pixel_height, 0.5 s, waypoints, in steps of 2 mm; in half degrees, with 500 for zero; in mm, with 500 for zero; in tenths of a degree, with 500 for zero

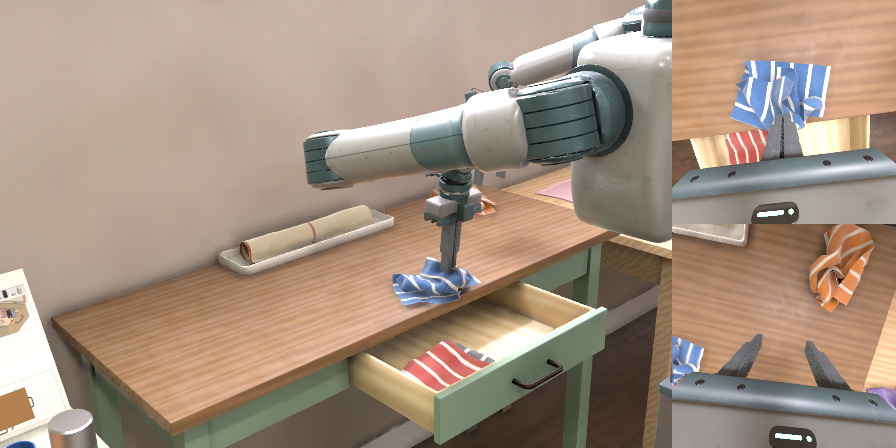R 370 606 1963, -8 99 10, 76 0 65, 80. L 218 697 1612, -6 100 8, 77 0 63, 2. Base. Camera 1622, -1 34 94, 100 4 0

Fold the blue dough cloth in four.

R482190500495511498475 L449272455504500503538 B500500500
